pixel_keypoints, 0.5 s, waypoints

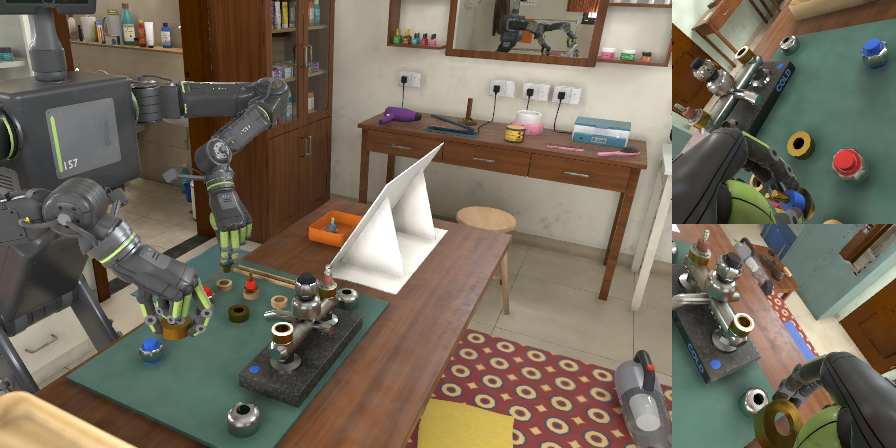R -236 150 798, -2 92 40, 100 -1 6, 36, tips 14 21 124, 24 73 126, 7 72 125, -10 43 56, -22 42 51. L -244 68 1198, -4 92 40, -49 -36 79, 11, tips 15 -34 124, 24 -61 125, 6 -60 125, -10 -40 60, -21 -40 55. Base. Camera 652, 3 -92 -40

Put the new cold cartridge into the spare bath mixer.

R332542499326651499355650498t502526493i499486497m500488496r499500500l500500500 L403473399405553402407559407t500494498i500504499m500504498r500499496l500500497 B500500500
